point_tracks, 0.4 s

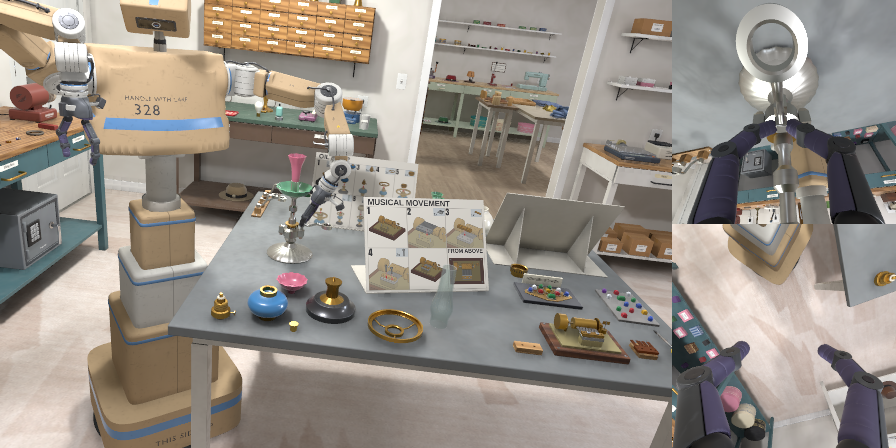R -642 -172 1294, -10 93 36, 89 25 -39, 77, tips 0 -47 146, 0 47 147. L -110 -6 1742, -52 76 39, -28 27 -92, 7, tips 0 9 144, 0 -14 145. Base. Camera 766, 10 -93 -36
0: (74.7, 106.2, 1.251)
1: (65.2, 150.7, 1.313)
2: (92.3, 158.4, 1.276)
3: (0.000, -0.047, 0.146)
4: (0.000, 0.047, 0.147)
10: (320.6, 193.4, 1.695)
11: (301.0, 222.3, 1.729)
12: (303.8, 220.2, 1.754)
13: (0.000, 0.009, 0.144)
14: (0.000, -0.014, 0.145)
base: (0.000, 0.000, 0.000)

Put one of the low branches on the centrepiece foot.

0: (74.7, 106.2, 1.251)
1: (65.2, 150.7, 1.313)
2: (92.5, 158.4, 1.276)
10: (318.6, 196.3, 1.701)
11: (300.6, 225.6, 1.738)
12: (302.6, 223.9, 1.756)
13: (0.000, -0.014, 0.131)
14: (0.000, 0.019, 0.125)
